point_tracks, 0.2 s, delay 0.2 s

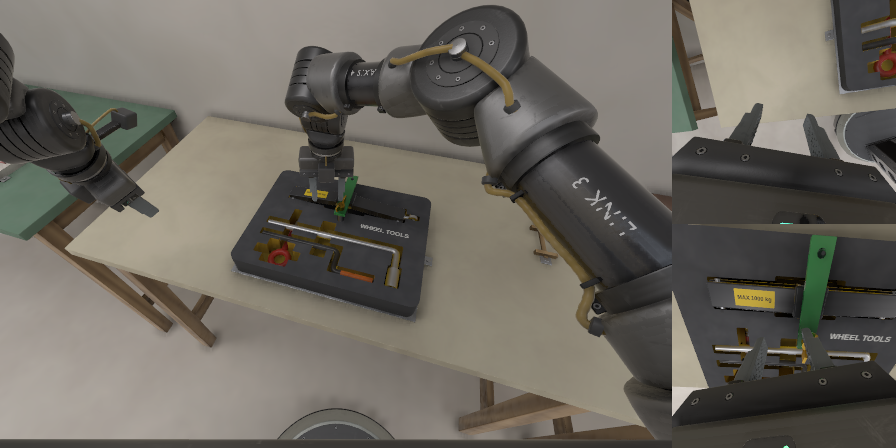R -19 -69 675, 0 64 77, 100 0 0, 49. L -360 -46 526, -6 31 95, 74 65 -16, 58. Base. Head 0 50. Camera 596, 0 -64 -77
0: (325.4, 151.2, 0.583)
1: (312.0, 193.7, 0.675)
2: (341.5, 193.7, 0.675)
10: (88.0, 164.6, 0.412)
11: (150.9, 211.3, 0.520)
12: (124.0, 184.0, 0.532)
base: (0.000, 0.000, 0.000)
head: (0.001, 0.881)

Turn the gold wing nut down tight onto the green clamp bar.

0: (335.7, 162.5, 0.561)
1: (320.4, 207.6, 0.648)
2: (350.2, 201.7, 0.659)
10: (88.6, 164.4, 0.412)
11: (151.3, 211.2, 0.520)
12: (124.4, 183.9, 0.532)
